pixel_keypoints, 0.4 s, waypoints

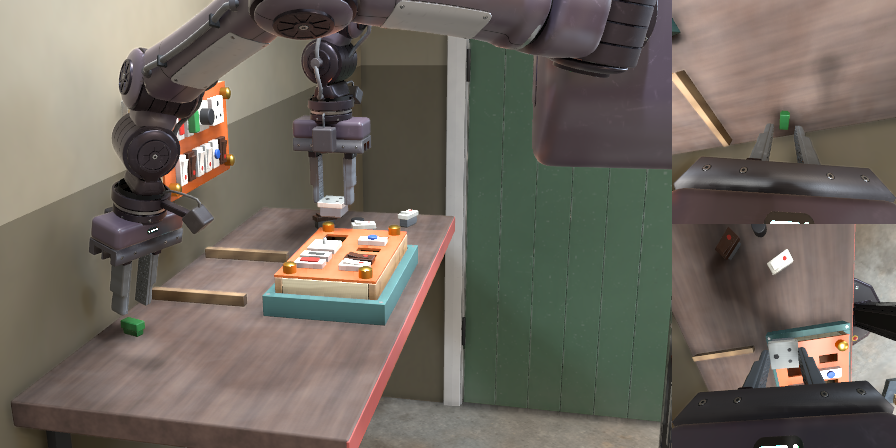R -4 -45 1317, 3 96 29, 95 7 -32, 39. L -258 95 1070, -17 90 40, -56 24 -79, 29. Base. Camera 432, -3 -96 -28

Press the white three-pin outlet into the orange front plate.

R494357459481474458513477462 L303482500 B500499500
